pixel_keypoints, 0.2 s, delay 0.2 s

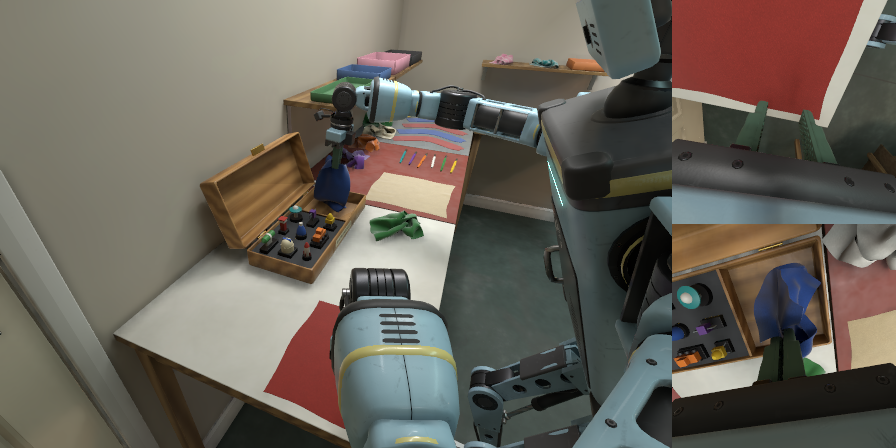R 0 -191 1052, -12 82 56, 38 -49 79, 2. L 48 265 533, -3 84 55, 92 23 -30, 38. Base. Camera 1374, 3 -84 -55

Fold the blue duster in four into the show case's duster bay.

R500369499495423503496421496 L535671500545752500512732500
